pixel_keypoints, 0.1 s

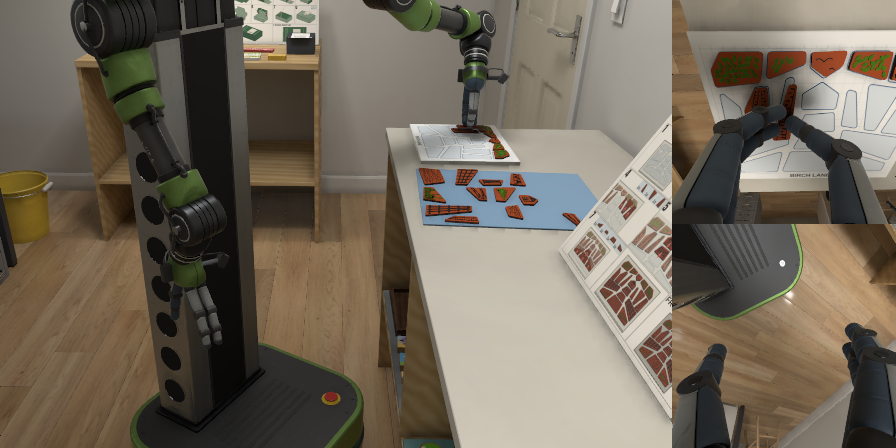R -271 191 1206, 4 95 30, 64 21 -74, 126, tips 0 -75 146, 12 74 147, -12 74 147. L 351 -269 1671, -1 90 43, -11 42 -90, 2, tips 0 10 143, 12 -6 146, -12 -11 145. Base. Camera 1347, 1 -90 -43

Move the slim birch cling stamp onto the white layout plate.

R349561500i500500500m500500500 L638281501633350504633348499t500492496i500507497m500506497 B500500500
